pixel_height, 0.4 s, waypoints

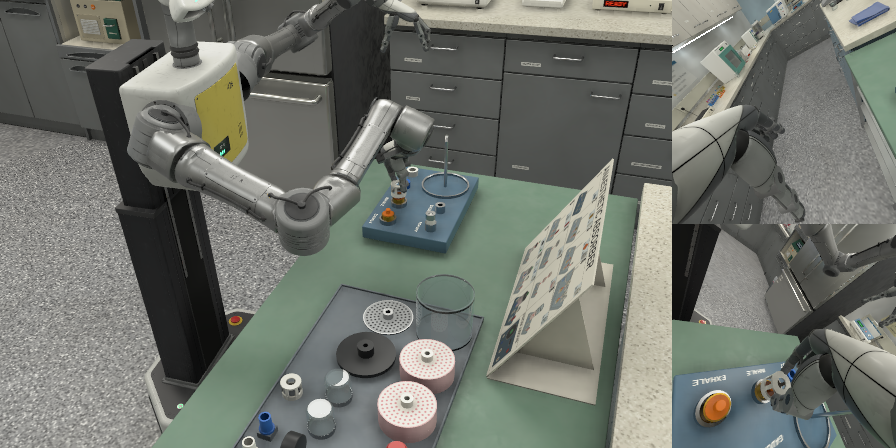R 98 849 1415, 13 99 9, -35 -4 94, 19, tips 15 27 134, 17 76 135, 7 49 68, -11 47 60. L 153 680 1890, -1 100 0, -100 -1 -5, 104, tips 9 10 133, 25 -112 135, 7 -113 135, -11 -113 131. Base. Camera 954, -4 56 83, 100 7 0

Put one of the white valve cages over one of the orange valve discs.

R398185095500500500485t501511498i501490497m500499501r500500500 L403046274
